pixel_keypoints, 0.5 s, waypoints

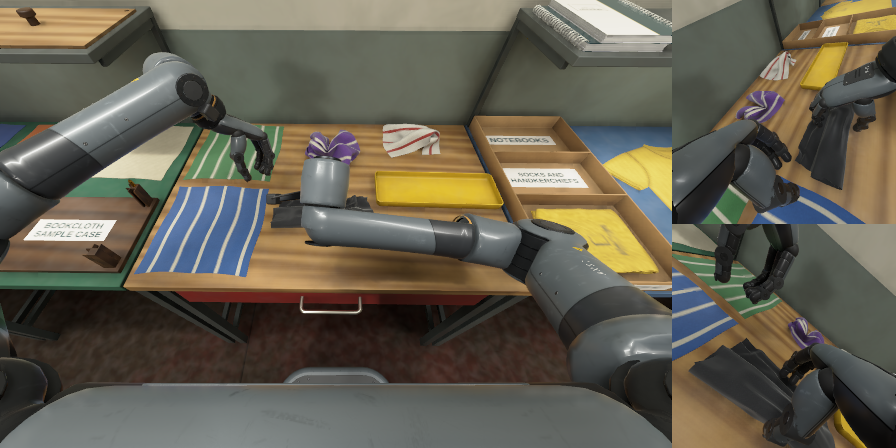R -38 -39 612, -1 57 82, -3 -82 57, 61, tips 17 8 124, 27 86 125, 6 85 125, -16 86 121. L -183 -121 586, 3 82 57, -65 45 -61, 30, tips 17 -23 124, 26 -70 125, 6 -70 125, -15 -70 121. Base. Head 0 55. Camera 1306, 0 -57 -82

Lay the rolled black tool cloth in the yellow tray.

R488409469489490470489447479t500496500i500503500m500504500r500503500 L410356474417444491434422509t500508500i501492500m500492500r499492500 B500500500
